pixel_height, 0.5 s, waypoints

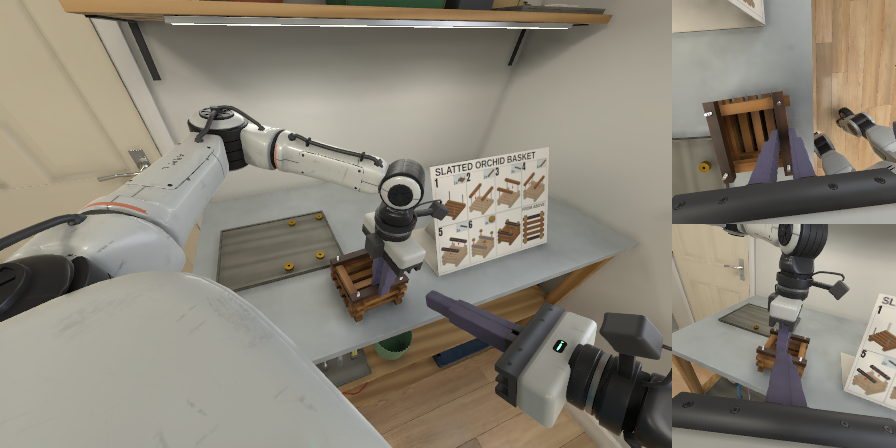R 167 340 204, -52 42 75, 82 0 57, 0. L 100 430 297, 0 100 0, 39 0 -92, 17. Base. Head 43 40. Camera 520, 0 64 77, 100 0 0

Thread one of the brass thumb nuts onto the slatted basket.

R435300181 L380281101500500500519 B500500500
